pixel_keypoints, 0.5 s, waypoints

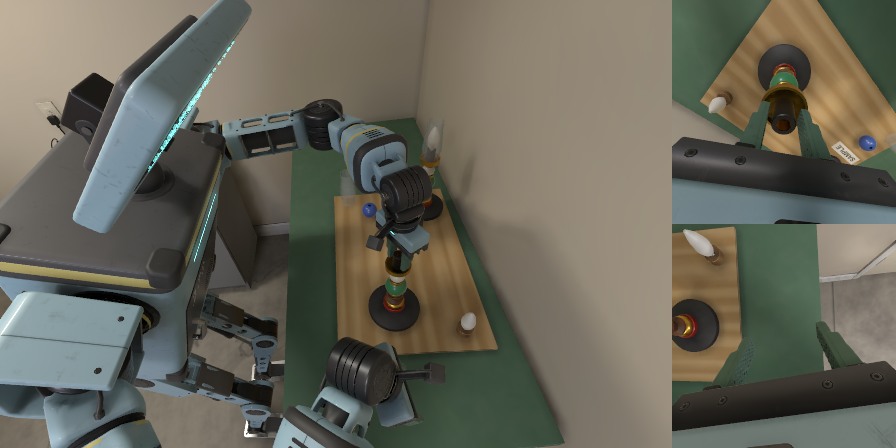R 130 306 581, 47 52 71, 20 72 -66, 76. L 141 77 719, 9 67 74, -53 -59 61, 35. Base. Camera 1598, -8 -67 -74

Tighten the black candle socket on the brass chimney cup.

R546732500 L565496501548552478573548523 B500500500
